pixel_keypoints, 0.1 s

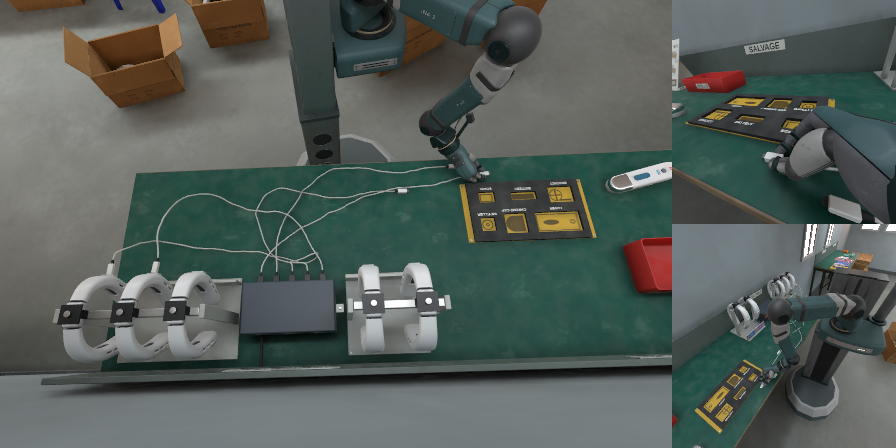R 456 -158 1079, 77 16 62, 8 94 -34, 1, tips 16 35 124, 16 57 126, 7 44 67. Base. Camera 989, -3 -33 -94

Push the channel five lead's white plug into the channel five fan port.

R624406492644419492644424495t501520493i504477490m500500497 B500500500
